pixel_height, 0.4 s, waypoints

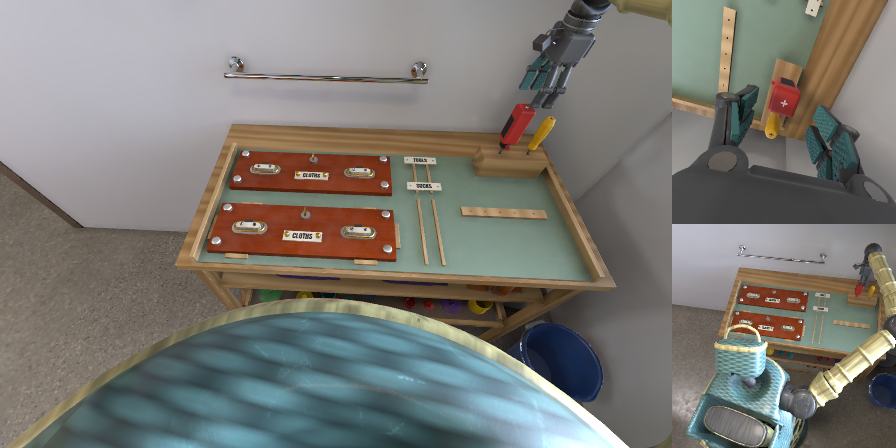R 510 424 697, -1 100 -1, 5 1 100, 72. Base. Camera 699, 0 82 57, 100 0 0

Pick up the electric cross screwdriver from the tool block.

R534095266501501499500 B500500500
